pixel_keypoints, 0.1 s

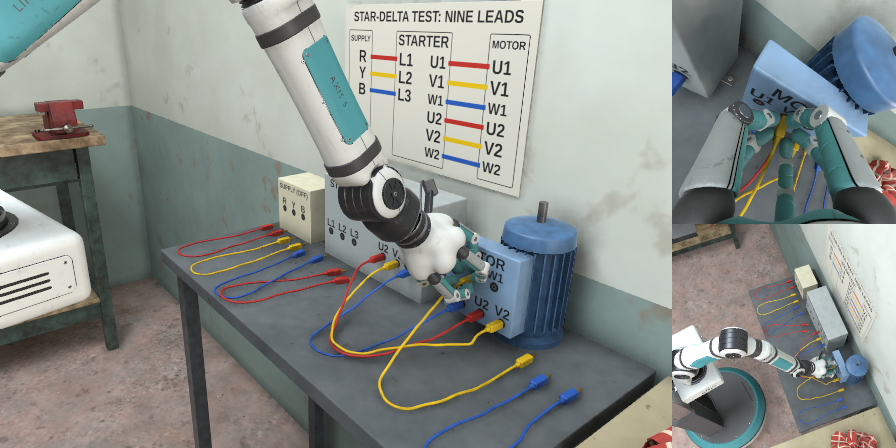R 204 83 874, 63 48 61, 33 54 -77, 23, tips 0 -21 144, 16 -6 143, 10 14 143, -9 17 144, -18 -10 144. Base. Camera 493, 0 -94 -35

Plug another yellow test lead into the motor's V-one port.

R587524500616558510638596489t500492502i514496504m507510503r491509503l485499503 B500500500
